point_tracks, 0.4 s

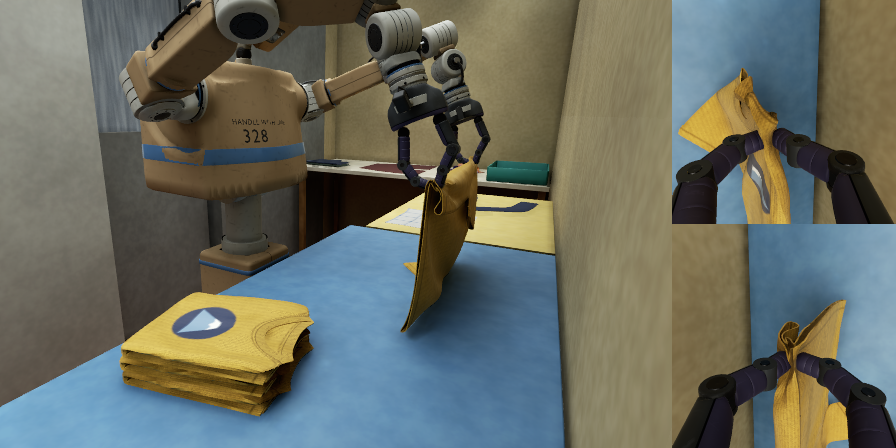R 161 -69 635, 31 95 8, -84 23 50, 1, tips 0 -1 144, 0 16 145. L 350 -162 998, 32 94 7, 83 -24 -50, 0, tips 0 -2 143, 0 -19 144. Base. Camera 1169, 2 -97 -26
0: (414.3, 105.8, 0.626)
1: (443.1, 177.4, 0.630)
2: (430.5, 181.2, 0.640)
3: (0.000, -0.001, 0.144)
4: (0.000, 0.016, 0.145)
10: (461.3, 111.5, 0.989)
11: (479.6, 156.7, 0.993)
12: (471.5, 159.3, 1.003)
13: (0.000, -0.002, 0.143)
14: (0.000, -0.019, 0.144)
base: (0.000, 0.000, 0.000)

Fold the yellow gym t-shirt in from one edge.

0: (414.0, 104.9, 0.626)
1: (442.6, 176.5, 0.630)
2: (430.5, 180.2, 0.640)
3: (0.000, 0.024, 0.126)
4: (0.000, -0.025, 0.119)
10: (461.3, 110.8, 0.989)
11: (479.6, 156.0, 0.993)
12: (471.5, 158.6, 1.003)
13: (0.000, -0.027, 0.126)
14: (0.000, 0.019, 0.122)
